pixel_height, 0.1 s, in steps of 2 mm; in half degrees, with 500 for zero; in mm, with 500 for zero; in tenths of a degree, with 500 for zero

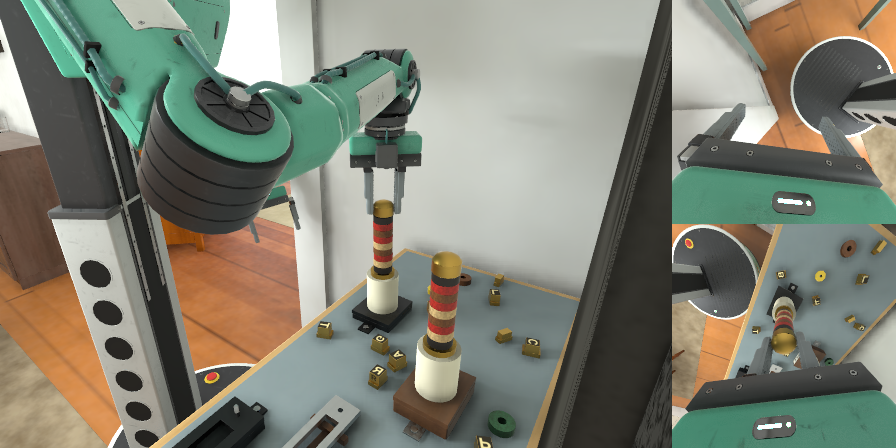R 73 250 637, 0 100 -1, 100 0 -2, 35. L -181 476 1035, 26 92 -31, -92 14 -37, 110. Base. Camera 1254, -1 40 91, 100 3 0

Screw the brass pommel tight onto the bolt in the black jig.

R382206501500512500465 L276231388 B500500500
